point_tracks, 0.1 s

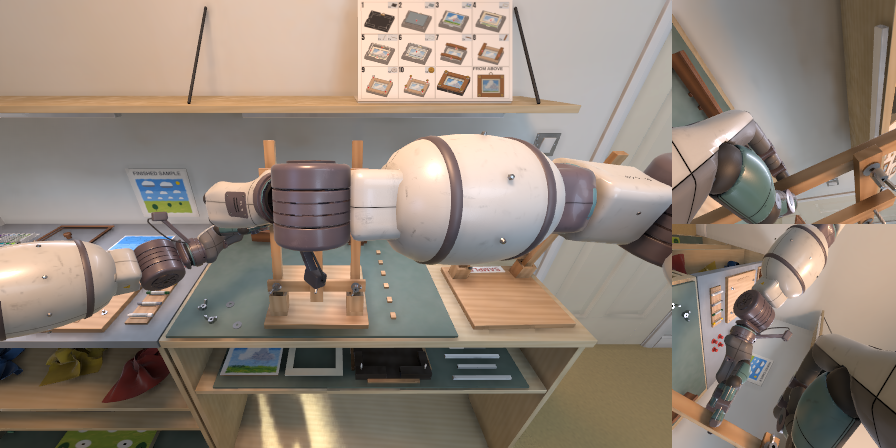R -148 -44 496, -3 -21 98, -100 2 -3, 0, tips 30 54 100, 26 59 153, 8 54 93. L -158 -9 660, 98 -20 -5, 0 25 -97, 1, tips 22 -44 153, 24 -74 155, 9 -56 79. Base. Head 0 30. Camera 1443, 0 -87 -50
0: (233.0, 209.8, 0.379)
1: (260.3, 199.0, 0.496)
2: (249.4, 199.2, 0.496)
3: (0.030, 0.054, 0.100)
4: (0.026, 0.059, 0.153)
5: (0.008, 0.054, 0.093)
10: (223.4, 229.2, 0.666)
11: (269.3, 220.3, 0.650)
12: (271.3, 218.2, 0.670)
13: (0.022, -0.044, 0.153)
14: (0.024, -0.074, 0.155)
15: (0.009, -0.056, 0.079)
base: (0.000, 0.000, 0.000)
head: (0.001, 0.525)

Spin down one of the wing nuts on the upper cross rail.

0: (253.3, 176.5, 0.398)
1: (265.1, 175.3, 0.516)
2: (254.3, 175.5, 0.512)
3: (0.030, 0.055, 0.099)
4: (0.025, 0.060, 0.154)
10: (223.6, 229.0, 0.666)
11: (269.6, 220.0, 0.650)
12: (271.5, 218.1, 0.669)
13: (0.026, -0.067, 0.145)
14: (0.028, -0.051, 0.147)
